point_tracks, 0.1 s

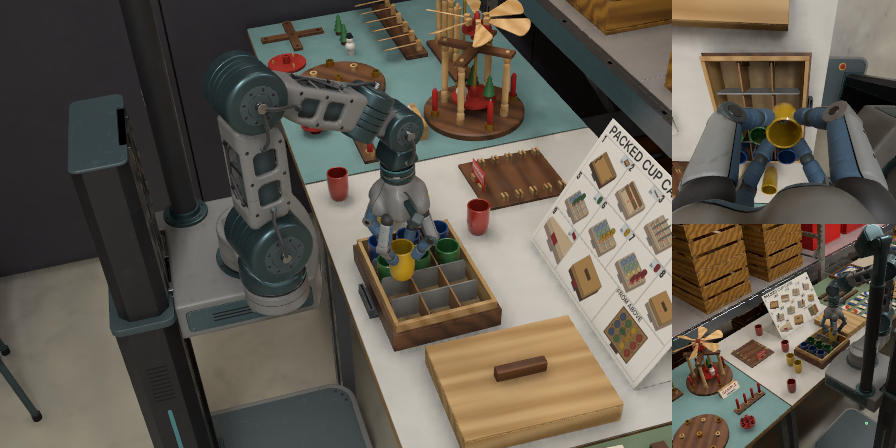R 119 41 1506, 8 77 63, -86 -26 44, 40, tips 0 -30 157, 31 0 157, 0 30 157, -30 0 157. Base. Camera 1142, -7 -78 -63
0: (397.8, 193.2, 1.431)
1: (415.1, 250.2, 1.493)
2: (385.5, 241.3, 1.519)
3: (0.000, -0.030, 0.157)
4: (0.031, 0.000, 0.157)
5: (0.000, 0.030, 0.157)
6: (-0.030, 0.000, 0.157)
base: (0.000, 0.000, 0.000)

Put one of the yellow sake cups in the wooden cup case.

0: (395.0, 194.5, 1.432)
1: (408.2, 250.5, 1.498)
2: (385.8, 243.5, 1.517)
3: (0.000, -0.022, 0.154)
4: (0.017, 0.000, 0.152)
5: (0.000, 0.016, 0.152)
6: (-0.016, 0.000, 0.152)
